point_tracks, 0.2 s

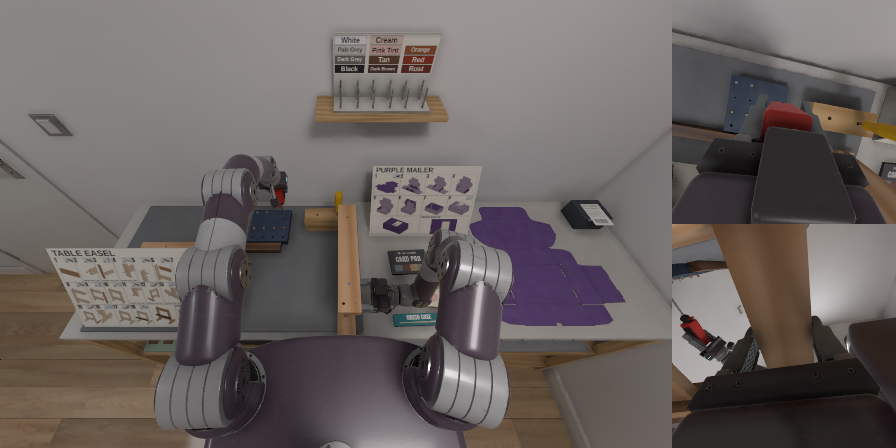R 39 224 809, -100 1 1, 0 80 -60, 70. L -218 -133 972, -3 15 99, 100 -2 3, 46. Base. Head -1 53. Camera 922, 0 -60 -80
0: (385.6, 294.0, 0.808)
1: (347.0, 280.8, 0.836)
2: (347.8, 308.4, 0.782)
10: (270.1, 177.5, 0.853)
11: (286.0, 187.5, 0.973)
12: (268.4, 187.8, 0.971)
base: (0.000, 0.000, 0.000)
head: (-0.022, 0.925)

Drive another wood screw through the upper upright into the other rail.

0: (385.5, 294.0, 0.809)
1: (346.9, 282.2, 0.833)
2: (347.6, 306.6, 0.786)
10: (270.2, 178.3, 0.857)
11: (284.7, 188.2, 0.976)
12: (269.7, 188.5, 0.975)
